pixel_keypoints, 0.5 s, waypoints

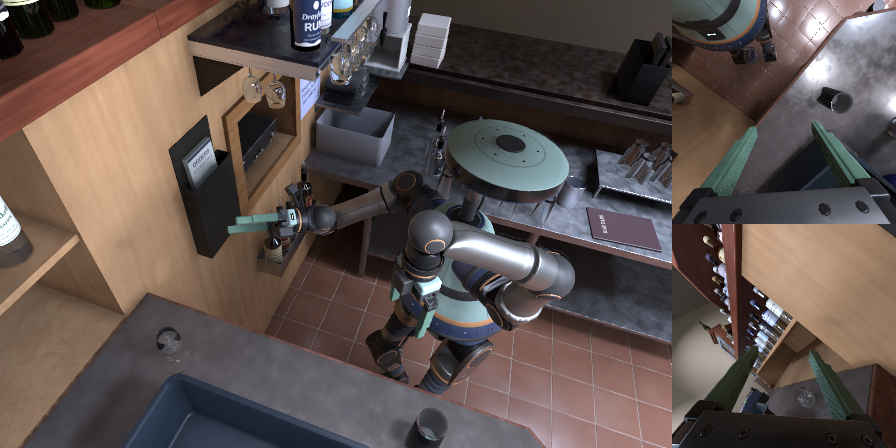R -236 3 1044, -89 9 -46, -42 26 87, 74. L 136 171 845, -4 70 72, 43 66 -62, 80. Camera 1020, 4 -70 -72

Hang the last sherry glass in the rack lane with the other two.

R424542469386587474372561467
